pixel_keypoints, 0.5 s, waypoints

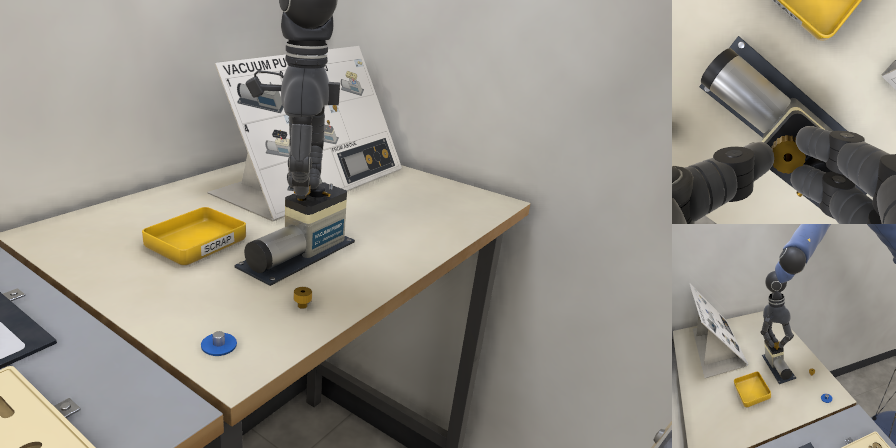R -52 -68 887, -5 90 42, 5 -42 91, 14, tips 0 -19 176, 15 18 178, -15 16 177. Base. Camera 444, 5 -91 -42

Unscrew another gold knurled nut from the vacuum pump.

R467317502457436501473426503t500495500i500505500m500504500 B500500500
